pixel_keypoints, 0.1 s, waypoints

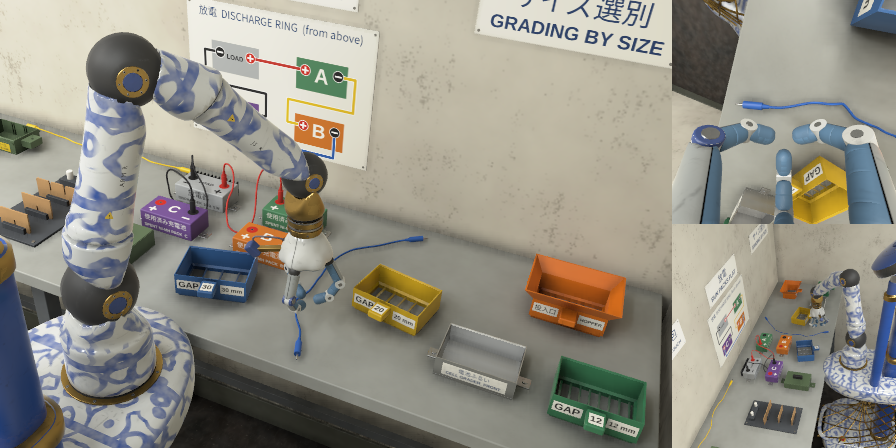R -52 140 1209, -1 87 49, 47 -43 77, 22, tips 0 -19 132, 16 9 133, -17 9 133. Base. Camera 1690, 6 -84 -54

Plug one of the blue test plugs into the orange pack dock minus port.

R468539487460633490480621481t500500500i500500500m500500500 B500500500
